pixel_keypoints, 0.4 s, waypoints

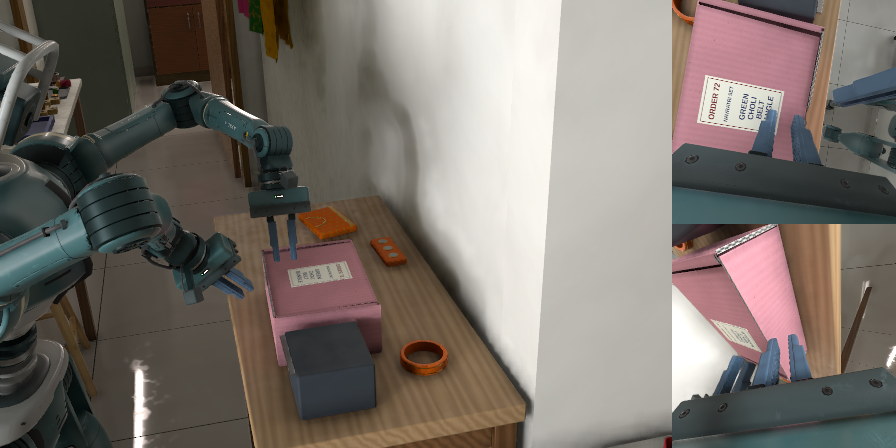R -168 115 1410, 56 47 69, -76 61 20, 13. L -94 56 1454, 11 99 1, -99 11 -11, 20. Base. Camera 801, -5 -91 -42

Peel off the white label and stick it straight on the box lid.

R357518442417559446371595450 L424405515405502513457495517 B500500500
